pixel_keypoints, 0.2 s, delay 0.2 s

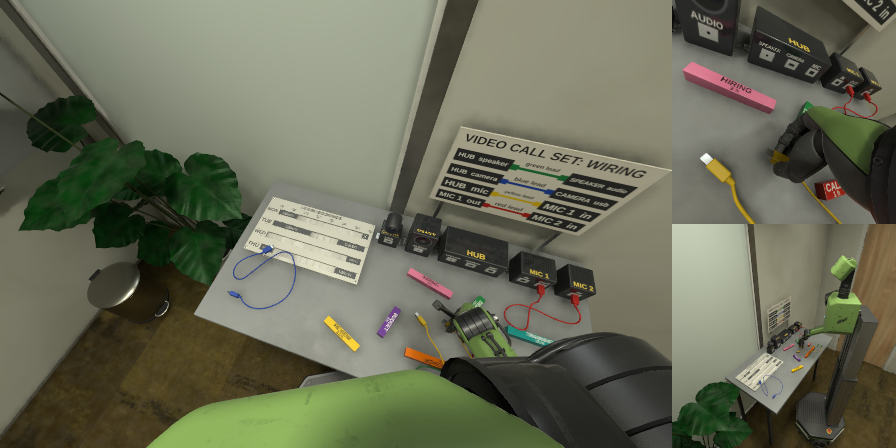R 331 292 806, -16 65 74, 74 -42 53, 12, tips 15 33 124, 24 60 125, 6 60 125, -10 40 60. Base. Head -9 57. Camera 845, 0 -54 -84

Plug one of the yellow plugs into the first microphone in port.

R636623495612654500616646492t502522492i498490497m499491496r500501497 E501500
